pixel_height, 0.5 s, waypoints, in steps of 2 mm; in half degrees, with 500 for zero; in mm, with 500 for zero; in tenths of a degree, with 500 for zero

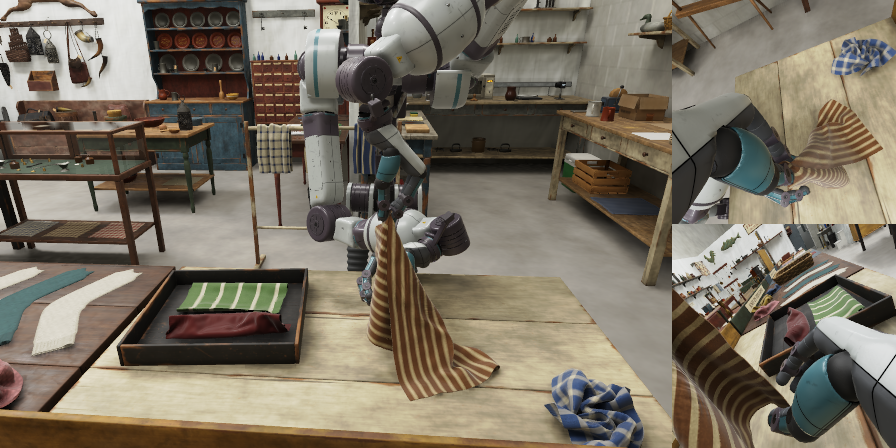R 94 505 862, -30 45 -84, -94 -1 34, 32, tips 21 32 153, 30 84 155, 6 84 154. L 93 298 826, -30 95 -8, -92 -31 -24, 0, tips 22 -55 153, 29 -70 157, 6 -58 154. Base. Camera 1402, -1 36 93, 100 2 0

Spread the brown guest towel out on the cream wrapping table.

R378302445500500500500t500500500i500500500m500500500 L385212552499500500500t502477490i500524491m500506496 B500499500
